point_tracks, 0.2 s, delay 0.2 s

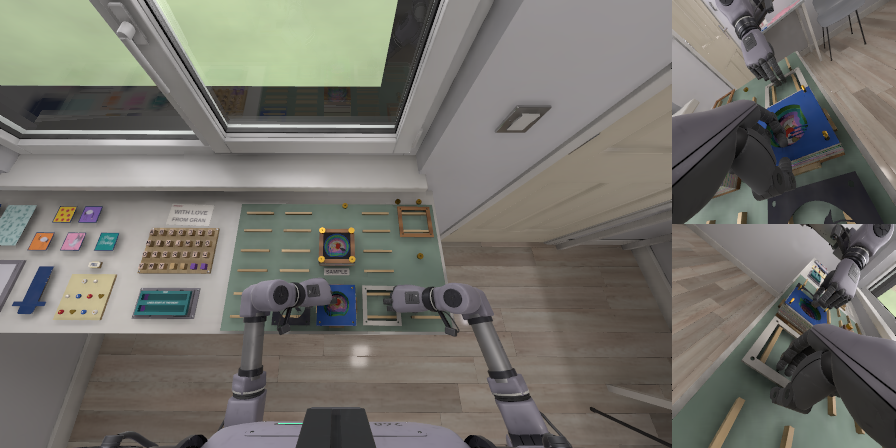R 205 269 738, 1 36 93, -100 -1 1, 25, tips 15 27 124, 22 67 125, 5 67 125, -11 40 66, -27 38 59. L -48 250 727, 1 41 91, -98 18 -6, 7, tips 15 -30 108, 22 -59 109, 5 -44 66, -12 -42 58, -28 -40 53. Base. Head 0 69. Camera 814, 0 -36 -93
0: (408.0, 303.6, 0.626)
1: (404.0, 304.7, 0.738)
2: (390.3, 304.5, 0.739)
3: (0.015, 0.027, 0.124)
4: (0.022, 0.067, 0.125)
5: (0.005, 0.067, 0.125)
6: (-0.011, 0.040, 0.066)
7: (-0.027, 0.038, 0.059)
10: (317.1, 295.9, 0.617)
11: (316.3, 301.0, 0.726)
12: (324.3, 299.3, 0.727)
13: (0.015, -0.030, 0.108)
14: (0.022, -0.059, 0.109)
15: (0.005, -0.044, 0.066)
16: (-0.012, -0.042, 0.058)
17: (-0.028, -0.040, 0.053)
base: (0.000, 0.000, 0.000)
head: (0.002, 1.198)

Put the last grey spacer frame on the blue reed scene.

0: (408.0, 303.6, 0.626)
1: (402.8, 304.7, 0.738)
2: (391.4, 304.5, 0.738)
3: (0.015, 0.031, 0.124)
4: (0.022, 0.063, 0.125)
5: (0.005, 0.062, 0.125)
10: (317.0, 295.9, 0.617)
11: (316.5, 300.9, 0.726)
12: (324.1, 299.4, 0.727)
13: (0.016, -0.030, 0.108)
14: (0.022, -0.058, 0.109)
15: (0.005, -0.044, 0.067)
17: (-0.027, -0.040, 0.053)
head: (-0.001, 1.198)
